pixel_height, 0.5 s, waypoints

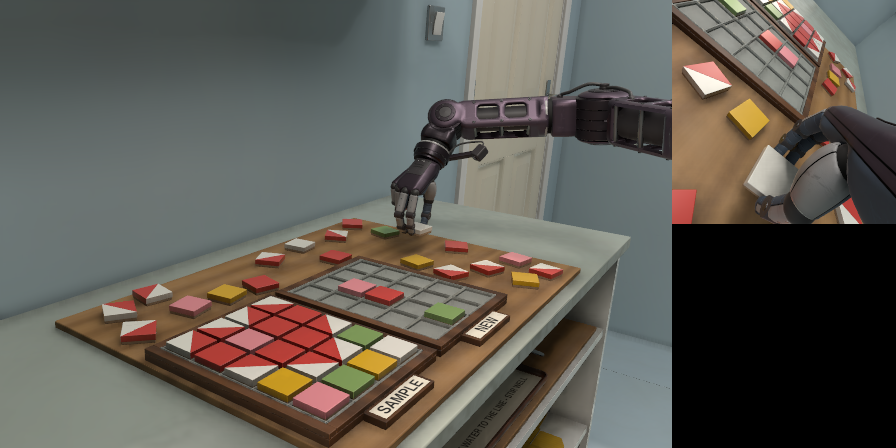R 153 302 1072, 0 100 0, -65 0 -76, 36, tips 12 14 105, 20 62 105, 5 62 105, -8 34 51, -17 34 47. Base. Camera 360, 1 27 96, 100 -4 0

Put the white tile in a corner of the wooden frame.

R440242065499495500485t500513498i500493499m500493498r500500497l500500498
